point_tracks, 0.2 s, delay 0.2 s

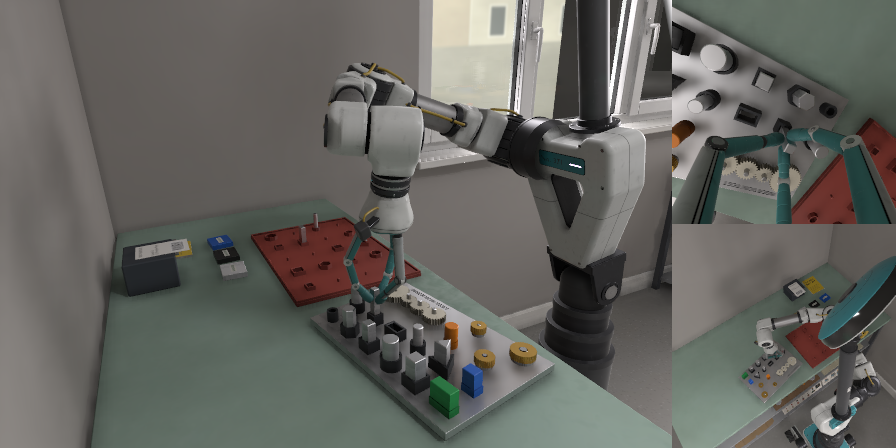R 71 126 784, -5 87 49, -48 -45 75, 6, tips 0 -6 199, 11 5 199, -10 6 199. Base. Camera 1301, -5 -94 -34
0: (382.9, 236.0, 0.725)
1: (380.2, 299.5, 0.774)
2: (371.9, 290.9, 0.794)
3: (0.000, -0.006, 0.199)
4: (0.011, 0.005, 0.199)
5: (-0.010, 0.006, 0.199)
base: (0.000, 0.000, 0.000)

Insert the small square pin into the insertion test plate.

0: (382.9, 236.2, 0.726)
1: (379.4, 298.6, 0.777)
2: (373.1, 292.1, 0.792)
3: (0.000, -0.004, 0.198)
4: (0.002, 0.003, 0.196)
5: (0.000, 0.003, 0.196)
